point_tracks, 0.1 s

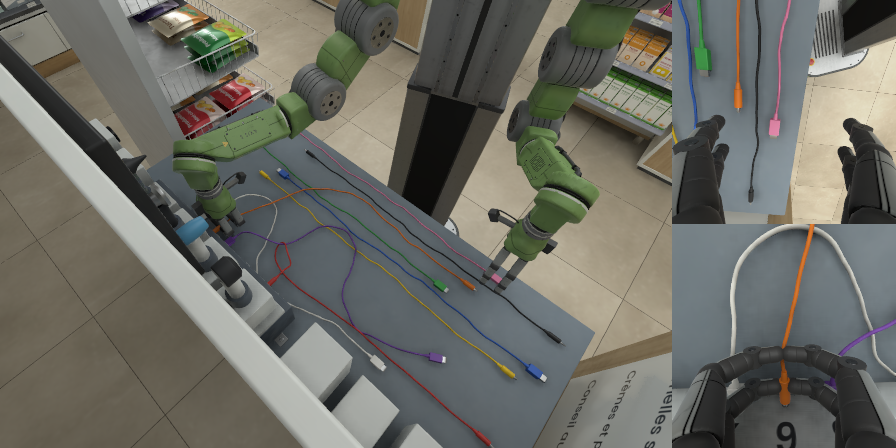R -282 0 931, 0 52 85, 73 59 -36, 0, tips 19 -7 130, 18 5 131, -18 10 129, -18 -10 129. L 392 85 832, -1 52 85, 62 -67 41, 126, tips 18 74 147, 18 -74 147, -18 -74 147, -18 74 147. Base. Camera 821, 1 -52 -85
0: (212.8, 196.1, 0.829)
1: (223.9, 220.9, 0.935)
2: (228.7, 225.4, 0.928)
3: (0.019, -0.007, 0.130)
4: (0.018, 0.005, 0.131)
5: (-0.018, 0.010, 0.129)
6: (-0.018, -0.010, 0.129)
10: (528.8, 234.3, 0.729)
11: (517.5, 238.1, 0.862)
12: (490.6, 283.1, 0.802)
13: (0.018, 0.074, 0.147)
14: (0.018, -0.074, 0.147)
15: (-0.018, -0.074, 0.147)
16: (-0.018, 0.074, 0.147)
base: (0.000, 0.000, 0.000)

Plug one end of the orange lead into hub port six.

0: (209.9, 197.8, 0.823)
1: (221.2, 222.5, 0.930)
2: (226.0, 227.1, 0.922)
3: (0.019, 0.012, 0.115)
4: (0.018, -0.023, 0.106)
5: (-0.018, -0.015, 0.110)
6: (-0.018, 0.017, 0.109)
10: (528.8, 234.3, 0.729)
11: (517.4, 238.1, 0.862)
12: (490.5, 283.1, 0.802)
